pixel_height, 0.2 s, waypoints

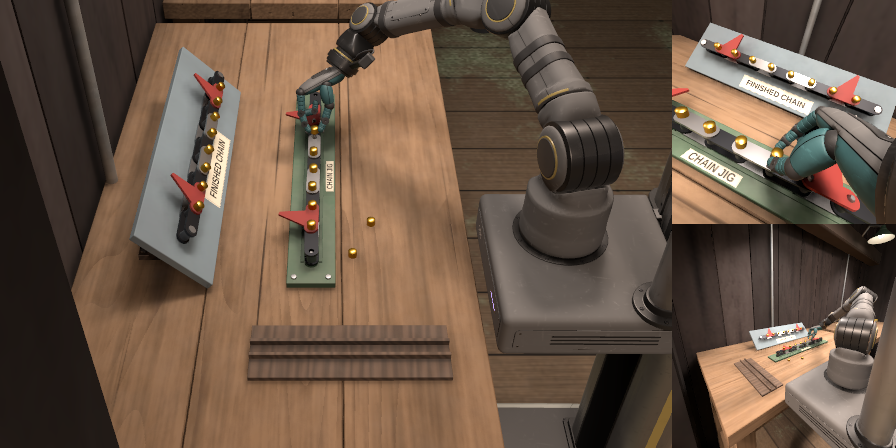R -38 917 1282, 0 87 -50, -100 0 0, 4, tips 13 27 104, 14 50 106, 6 37 56. Base. Camera 984, 0 67 74, 100 0 0

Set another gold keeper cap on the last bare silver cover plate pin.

R313128062500500500496t500504499i500496499m500500500 B500499500
